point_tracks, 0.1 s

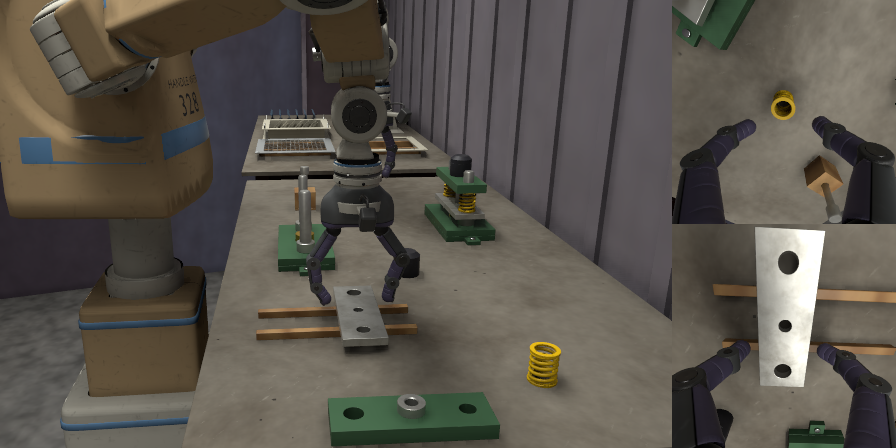R 27 90 808, 0 95 30, -100 3 -8, 66, tips 0 -42 146, 0 41 147. L 78 -103 1250, 1 95 30, -70 22 -68, 56, tips 0 36 146, 0 -36 146. Base. Camera 360, 0 -95 -30
0: (356.4, 203.9, 0.772)
1: (388.1, 290.6, 0.811)
2: (322.9, 292.9, 0.805)
3: (0.000, -0.042, 0.146)
4: (0.000, 0.041, 0.147)
10: (374.1, 113.1, 1.215)
11: (360.9, 175.6, 1.225)
12: (385.2, 169.6, 1.276)
13: (0.000, 0.036, 0.146)
14: (0.000, -0.036, 0.146)
base: (0.000, 0.000, 0.000)

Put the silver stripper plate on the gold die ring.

0: (357.7, 212.3, 0.755)
1: (390.1, 300.5, 0.794)
2: (323.4, 303.0, 0.788)
10: (374.1, 113.4, 1.215)
11: (360.8, 175.9, 1.224)
12: (385.2, 169.9, 1.276)
